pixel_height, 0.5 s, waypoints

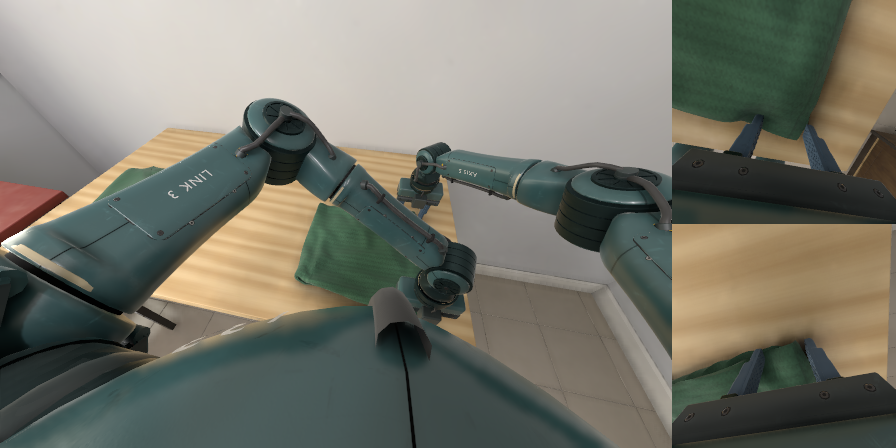R 227 506 470, 1 99 10, 98 1 -20, 56. L 173 503 165, 2 100 1, 98 -2 -20, 56. Base. Head 12 50. Camera 525, 0 77 64, 100 0 0

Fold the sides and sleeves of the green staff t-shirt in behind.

R409211026500500499501 L414313021500500501500 B500500500 E499499
